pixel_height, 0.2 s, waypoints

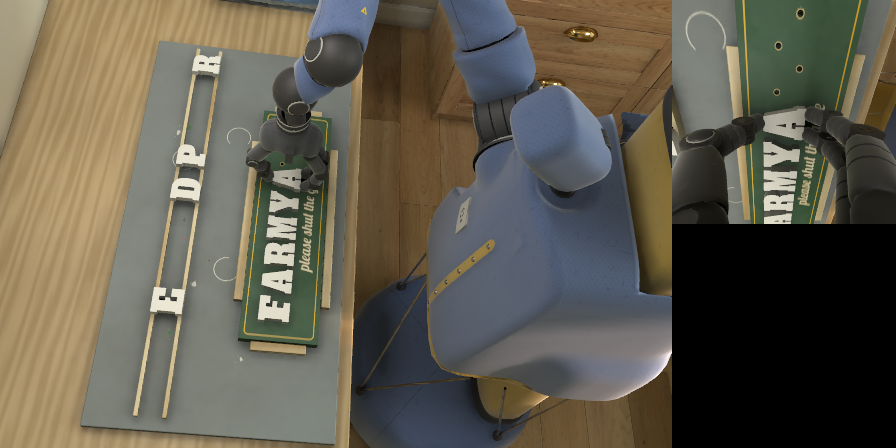R 68 1215 742, 2 100 0, 100 -2 -5, 49, tips 0 -36 176, 15 35 178, -15 35 178. Base. Camera 1268, 12 88 46, 99 -13 0

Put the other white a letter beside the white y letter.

R286175050500500500485t500501500i500499500m500499500 B500500500
